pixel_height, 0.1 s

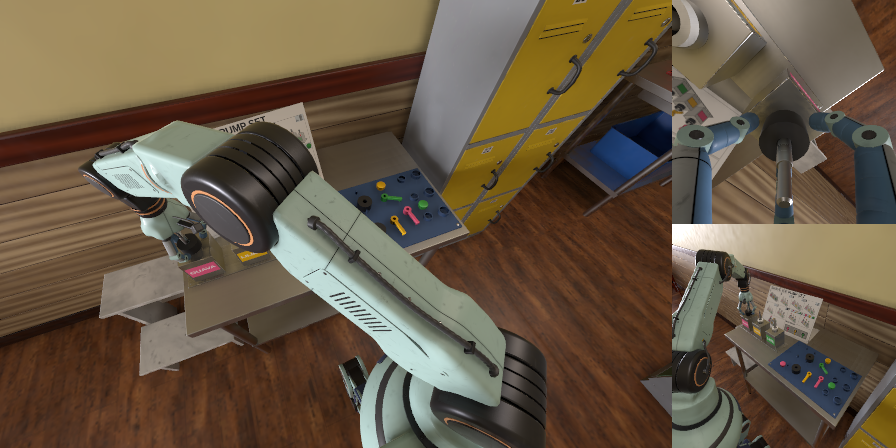R -375 571 318, 0 100 0, -76 0 -65, 59, tips 0 -37 147, 32 19 146, -33 19 147. Base. Head -21 57. Camera 703, 0 84 55, 100 0 0

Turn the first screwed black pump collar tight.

R187242132500445500501t500500500i500500500m500500500 B500500500
